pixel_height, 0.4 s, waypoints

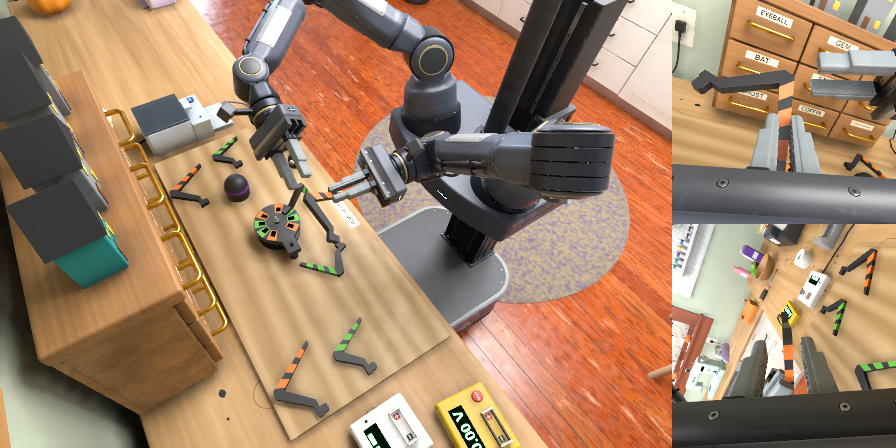R -66 575 507, 43 30 -85, -61 79 -3, 30. L 4 617 506, -90 5 -43, -43 -26 87, 9. Base. Camera 821, 0 82 58, 100 0 0

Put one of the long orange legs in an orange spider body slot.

R297176246500500500500 L333186212498504505491 B500500500
